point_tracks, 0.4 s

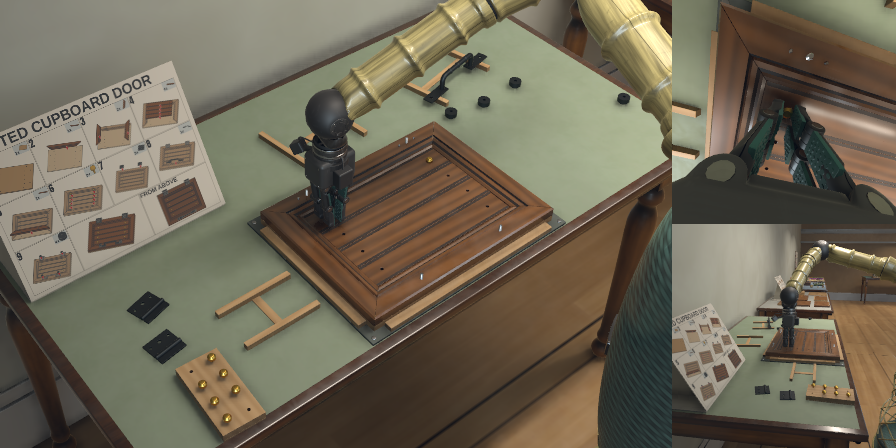R -12 -26 1883, -1 71 70, 78 -43 45, 13. Base. Camera 1361, 1 -71 -70
0: (328.9, 161.4, 1.799)
1: (321.7, 213.0, 1.875)
2: (335.5, 205.5, 1.890)
base: (0.000, 0.000, 0.000)

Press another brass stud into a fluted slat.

0: (328.8, 165.4, 1.805)
1: (323.0, 215.8, 1.883)
2: (334.0, 209.8, 1.895)
